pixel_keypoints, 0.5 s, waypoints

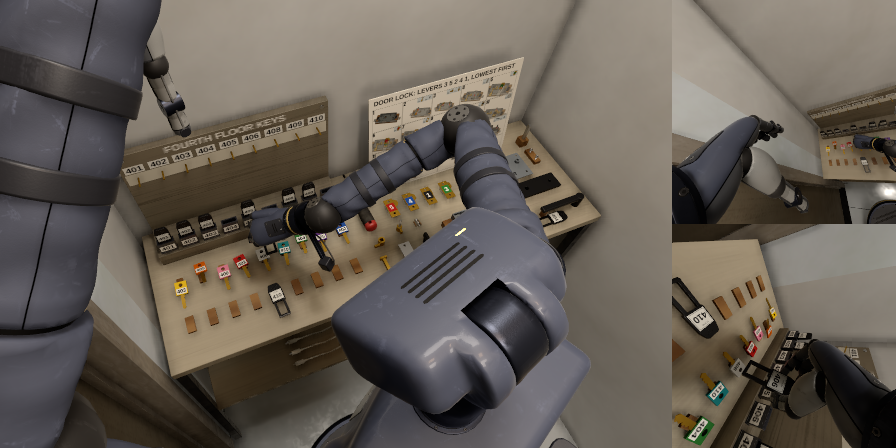R -164 16 1108, -24 -8 97, -92 33 -20, 16, tips 15 25 124, 15 68 125, 7 45 62, -10 43 56, -22 42 51. L -178 -121 435, -1 55 84, 73 58 -37, 96, tips 15 12 123, 21 -106 124, 4 -106 125, -13 -107 122, -28 -104 102. Base. Camera 1061, 1 -55 -84

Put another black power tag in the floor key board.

R445501534437460509428464512t501514496i502486496m500500500r500500500l500500500 L248119501 B500500500
